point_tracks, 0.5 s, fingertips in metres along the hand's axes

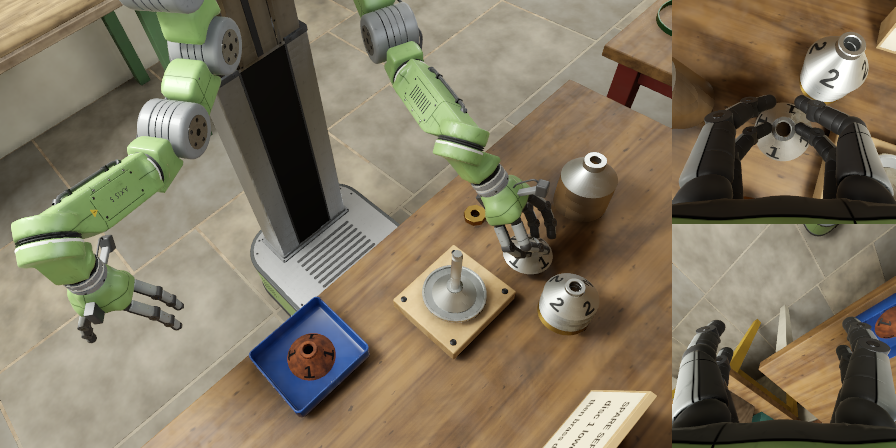R -342 164 910, 14 56 81, 99 -16 -6, 126, tips 18 -74 147, 18 74 147, -18 74 147, -18 -74 147. L 370 32 982, 65 66 38, -50 75 -44, 19, tips 19 19 145, 18 -17 145, -18 -22 146, -18 21 146. Base. Camera 943, -14 -57 -81
0: (97.8, 286.5, 0.812)
1: (91.4, 325.9, 0.914)
2: (174.8, 313.4, 0.906)
3 thumb: (0.018, -0.074, 0.147)
4 index: (0.018, 0.074, 0.147)
5 middle: (-0.018, 0.074, 0.147)
6 ring: (-0.018, -0.074, 0.147)
10: (502.3, 196.0, 0.937)
11: (533.9, 248.7, 0.973)
12: (541.0, 232.4, 0.991)
13 thumb: (0.019, 0.019, 0.145)
14 index: (0.018, -0.017, 0.145)
15 middle: (-0.018, -0.022, 0.146)
16 ring: (-0.018, 0.021, 0.146)
base: (0.000, 0.000, 0.000)

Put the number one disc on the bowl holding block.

0: (97.5, 286.3, 0.812)
1: (91.2, 325.8, 0.914)
2: (174.5, 313.2, 0.906)
10: (484.5, 170.9, 0.842)
11: (521.3, 229.2, 0.879)
12: (528.7, 211.1, 0.897)
15 middle: (-0.018, -0.017, 0.144)
16 ring: (-0.018, 0.016, 0.144)
